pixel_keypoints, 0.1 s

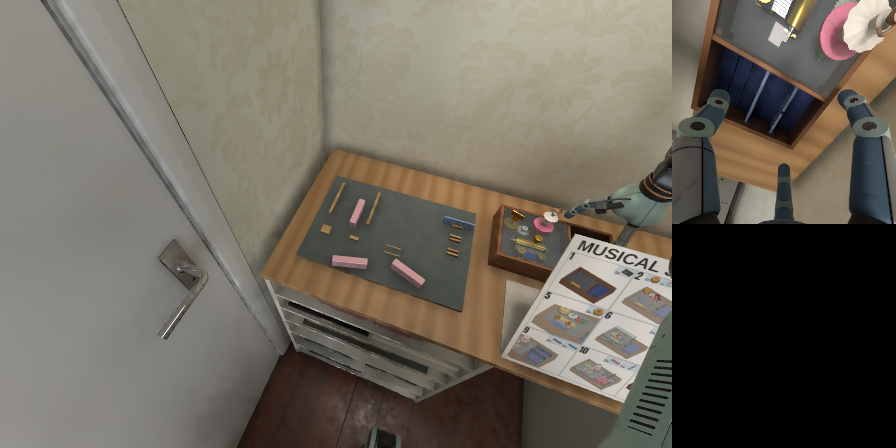R 624 23 722, 0 57 82, 38 -76 53, 133, tips 0 -75 149, 65 37 149, -64 37 149. Base. Camera 699, 0 -58 -82

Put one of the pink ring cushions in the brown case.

R804465500765555497760475503t500492497i506503498m493504497 B500500500
